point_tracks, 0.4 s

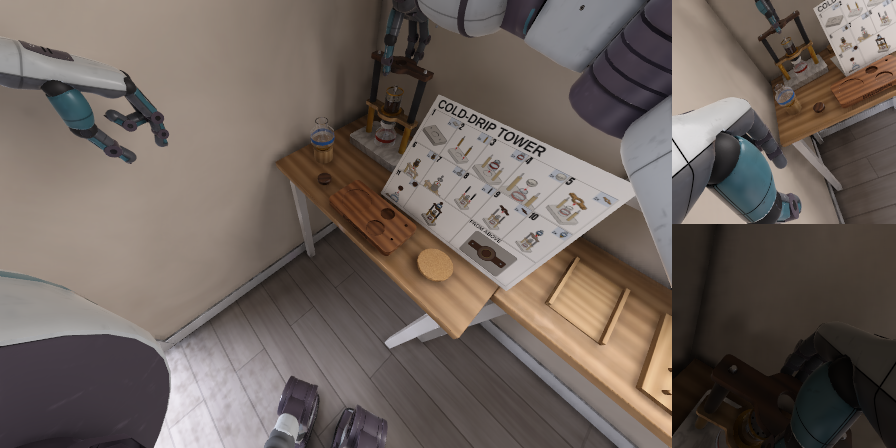R 177 -450 623, -1 55 83, 75 -55 37, 81, tips 21 7 153, 30 108 155, 6 108 154. L -355 -145 410, 0 55 84, -66 63 -41, 22, tips 21 -29 154, 22 -87 155, 9 -55 93. Base. Camera 555, 0 -55 -83
0: (411.4, 1.7, 0.523)
1: (386.6, 66.3, 0.604)
2: (409.9, 56.2, 0.642)
3: (0.021, 0.007, 0.153)
4: (0.030, 0.108, 0.155)
5: (0.006, 0.108, 0.154)
10: (78.8, 70.4, 0.310)
11: (129.5, 149.3, 0.401)
12: (152.6, 138.3, 0.419)
13: (0.021, -0.029, 0.154)
14: (0.022, -0.087, 0.155)
15: (0.009, -0.055, 0.093)
base: (0.000, 0.000, 0.000)

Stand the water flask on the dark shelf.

0: (411.5, 1.7, 0.523)
1: (384.8, 67.0, 0.601)
2: (411.6, 55.5, 0.644)
3: (0.021, -0.001, 0.153)
4: (0.030, 0.115, 0.155)
5: (0.006, 0.115, 0.154)
10: (78.6, 70.6, 0.310)
11: (129.6, 149.4, 0.402)
12: (152.5, 138.5, 0.419)
13: (0.022, -0.029, 0.154)
14: (0.023, -0.086, 0.155)
